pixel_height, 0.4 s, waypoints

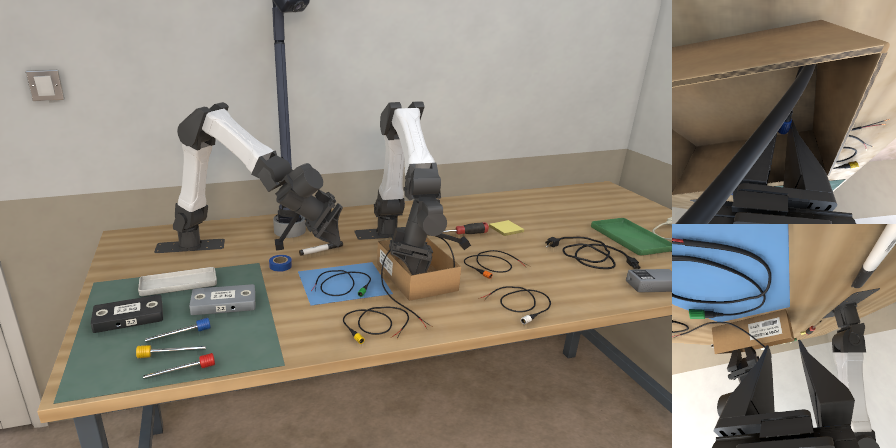R -7 595 1225, 76 59 27, -30 -4 95, 37. L 210 666 1142, -24 96 -12, 0 -12 -99, 14. Camera 692, 0 41 91, 100 0 0

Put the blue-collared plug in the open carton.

R333238097500500500500 L418280023496499504490
